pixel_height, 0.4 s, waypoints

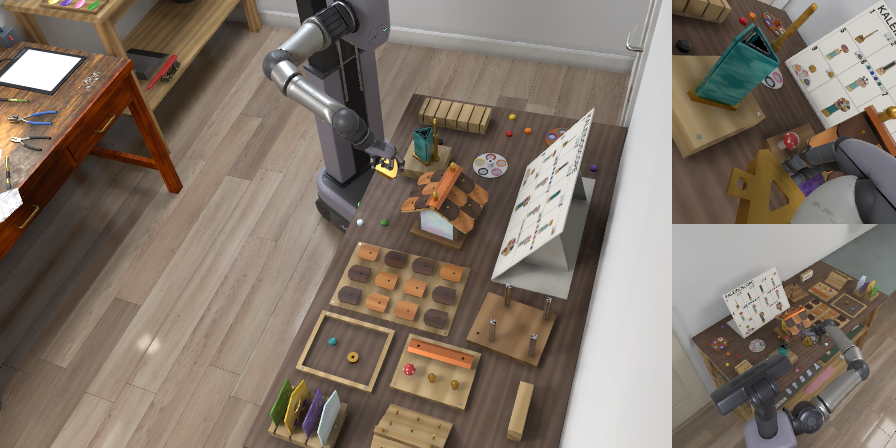R -50 1413 1353, -4 100 0, 99 4 -16, 59, tips 15 7 106, 18 79 107, 2 78 106, -8 34 56. Base. Camera 1527, -10 77 63, 99 13 0

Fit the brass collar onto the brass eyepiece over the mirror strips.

R388152152500556500486t500513500i500493501m500495500r500500500 B500500500
